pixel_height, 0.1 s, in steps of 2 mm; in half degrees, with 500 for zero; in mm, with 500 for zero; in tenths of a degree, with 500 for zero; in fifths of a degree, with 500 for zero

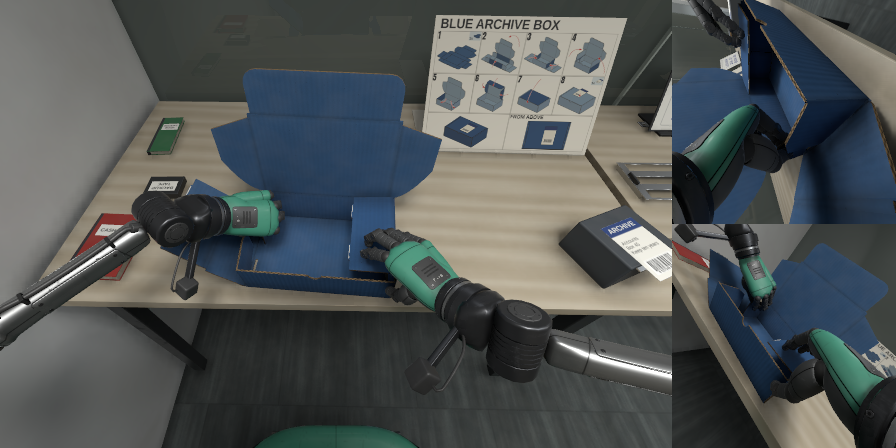R 77 457 249, -23 90 38, -49 -44 75, 64, tips 15 21 124, 20 94 127, 4 106 125, -13 107 121, -28 104 102. L -141 479 386, -9 72 68, -100 -9 -5, 0, tips 15 -37 123, 21 -49 125, 4 -49 123, -12 -48 120, -28 -49 110. Base. Head 0 45. Camera 1291, 0 79 62, 100 0 0

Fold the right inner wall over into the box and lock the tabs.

R384275416497493498496t499500500i500495501m500496500r500496500l500497502 L263223401498500501500t505469485i497520490m500505498r500502499l500500500 B500500500 E501500
